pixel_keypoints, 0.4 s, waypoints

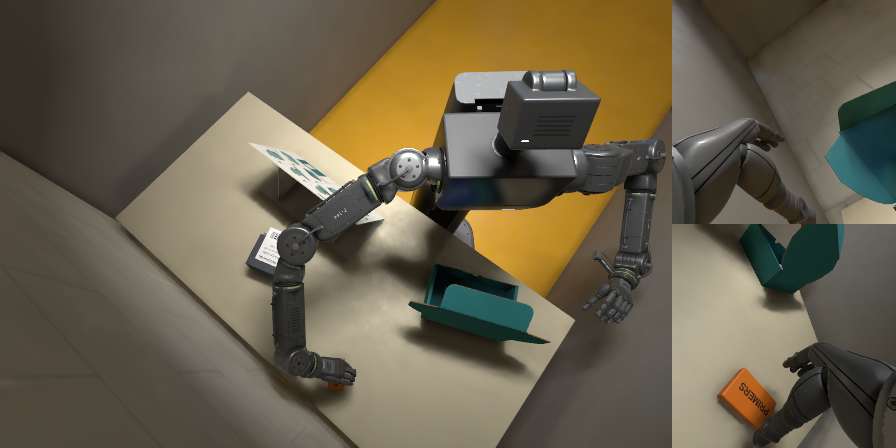R -1 422 1116, 8 56 82, 100 -3 -8, 81, tips 12 -8 104, 18 85 106, 3 87 105, -11 87 102, -23 86 87. L 667 225 1010, -68 72 14, 23 2 97, 81, tips 12 10 103, 18 -88 105, 3 -89 106, -10 -90 103, -24 -88 86. Base. Camera 1264, -6 -35 -94

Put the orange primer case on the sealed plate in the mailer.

R496704554482720549515720549t500500501i500501500r500499500l500500500 L791580500t500500500i500499499m500501500r500500500l500500500 B500500500
